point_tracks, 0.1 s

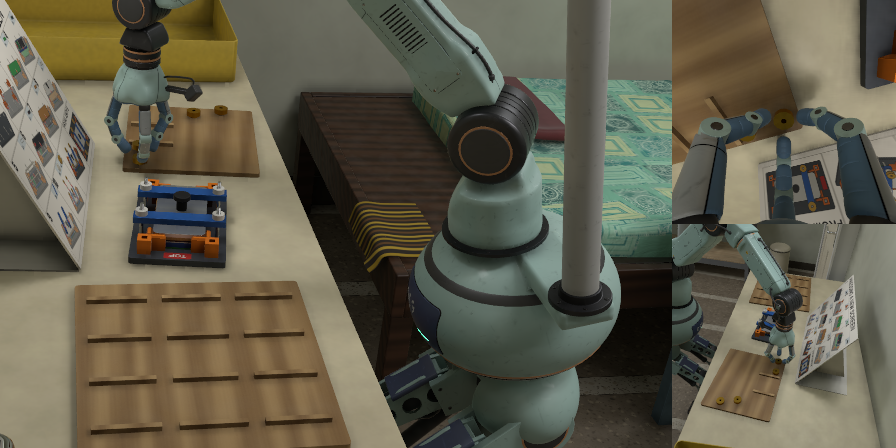R -328 -128 1856, -10 87 48, -68 29 -68, 33, tips 0 -25 147, 21 12 147, -21 12 147. Base. Camera 837, 11 -88 -47
0: (140.4, 79.2, 1.799)
1: (151.5, 142.5, 1.874)
2: (126.3, 150.2, 1.838)
3: (0.000, -0.025, 0.147)
4: (0.021, 0.012, 0.147)
5: (-0.021, 0.012, 0.147)
base: (0.000, 0.000, 0.000)

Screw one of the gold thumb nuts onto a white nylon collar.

0: (140.3, 86.9, 1.805)
1: (151.1, 149.6, 1.880)
2: (126.2, 157.4, 1.845)
4: (0.023, 0.013, 0.147)
5: (-0.020, 0.012, 0.146)
